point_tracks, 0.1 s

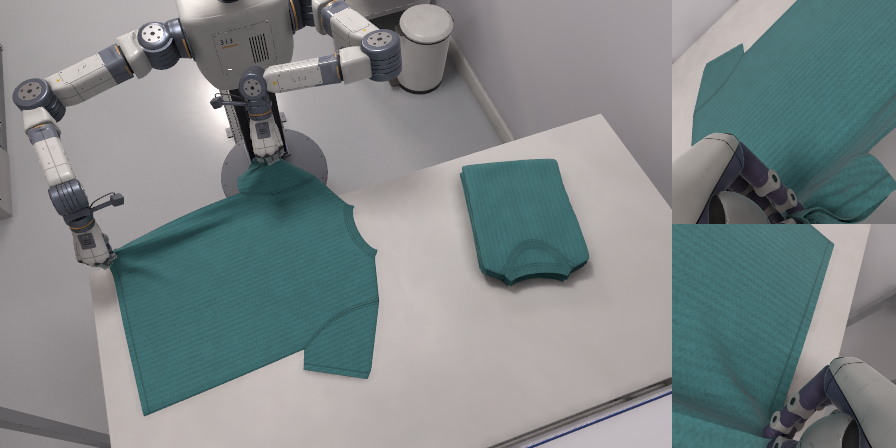R -601 82 1409, -6 25 97, 22 95 -23, 0, tips 14 42 124, 23 51 126, 8 54 127, -12 47 122, -27 49 109. L -198 -181 1452, -2 36 93, -21 -91 35, 0, tips 16 -37 124, 22 -50 125, 3 -45 124, -12 -47 122, -27 -49 109. Base. Camera 1333, -4 -46 -89
0: (92.1, 244.2, 1.293)
1: (109.1, 250.1, 1.411)
2: (110.0, 257.3, 1.407)
3: (0.014, 0.042, 0.124)
4: (0.023, 0.051, 0.126)
5: (0.008, 0.054, 0.127)
6: (-0.012, 0.047, 0.122)
7: (-0.027, 0.049, 0.109)
10: (257.7, 134.9, 1.340)
11: (262.4, 154.1, 1.456)
12: (263.6, 160.5, 1.449)
13: (0.016, -0.037, 0.124)
14: (0.022, -0.050, 0.125)
15: (0.003, -0.045, 0.124)
16: (-0.012, -0.047, 0.122)
17: (-0.027, -0.049, 0.109)
base: (0.000, 0.000, 0.000)

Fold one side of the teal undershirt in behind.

0: (93.9, 253.3, 1.281)
1: (109.0, 253.6, 1.401)
2: (110.3, 261.0, 1.398)
3: (0.020, 0.080, 0.103)
4: (0.018, 0.027, 0.114)
5: (0.005, 0.040, 0.120)
6: (-0.012, 0.048, 0.122)
7: (-0.028, 0.049, 0.109)
10: (259.8, 138.9, 1.325)
11: (263.6, 155.5, 1.442)
12: (265.0, 162.1, 1.437)
13: (0.020, -0.073, 0.104)
14: (0.018, -0.026, 0.113)
15: (0.006, -0.037, 0.119)
17: (-0.028, -0.049, 0.109)
